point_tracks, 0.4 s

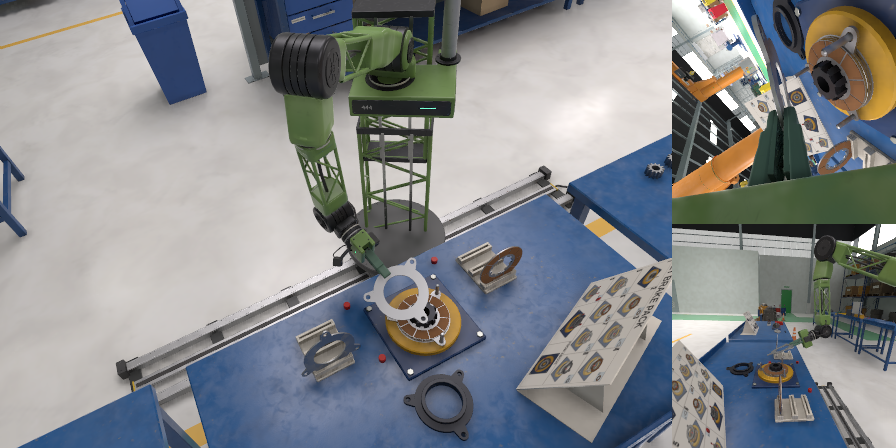R 142 145 1260, 62 74 -27, 5 31 95, 4. Base. Camera 1212, -10 -67 -74
0: (359.8, 243.8, 1.293)
1: (388.5, 276.5, 1.249)
2: (387.9, 278.3, 1.271)
base: (0.000, 0.000, 0.000)

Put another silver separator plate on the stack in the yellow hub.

0: (386.8, 254.7, 1.348)
1: (410.8, 285.9, 1.279)
2: (410.3, 289.1, 1.295)
